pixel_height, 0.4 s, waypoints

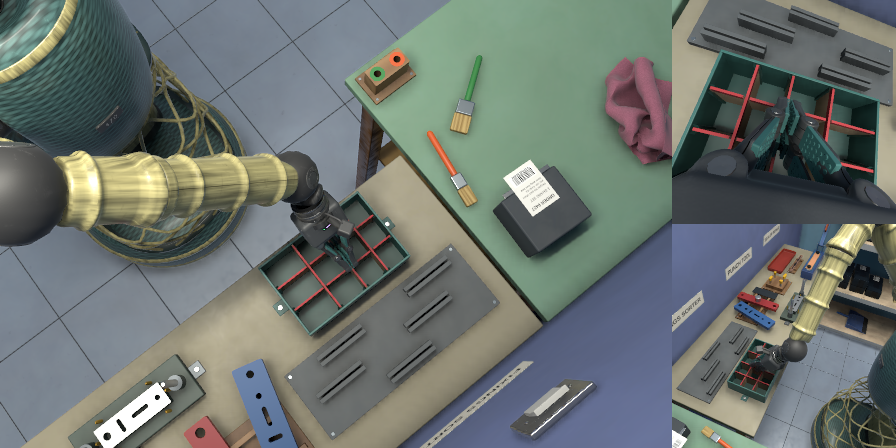R 4 1278 189, 37 81 -46, -79 1 -62, 2. Camera 1343, -1 98 19, 100 1 0

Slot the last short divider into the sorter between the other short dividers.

R343256063500501500511
